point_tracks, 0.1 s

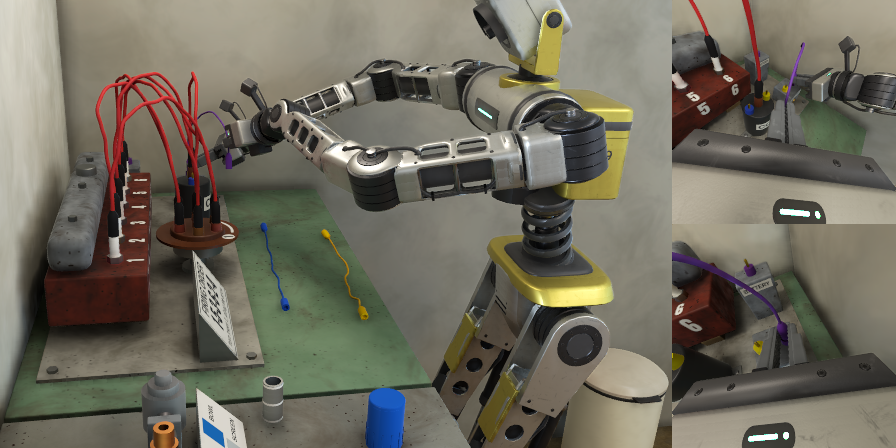R -331 -139 1779, -89 44 12, -4 -35 94, 12. L -215 -169 1569, -63 12 77, 74 -20 64, 2. Base. Camera 608, 4 -93 -35
0: (237.9, 140.1, 1.764)
1: (191.7, 165.2, 1.764)
2: (193.5, 161.5, 1.794)
10: (262.5, 128.1, 1.477)
11: (234.2, 139.8, 1.576)
12: (225.4, 141.2, 1.562)
base: (0.000, 0.000, 0.000)

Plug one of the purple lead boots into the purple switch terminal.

0: (236.9, 142.8, 1.766)
1: (192.0, 168.8, 1.773)
2: (193.2, 166.3, 1.792)
10: (261.2, 128.4, 1.478)
11: (232.8, 140.4, 1.577)
12: (224.6, 141.7, 1.564)
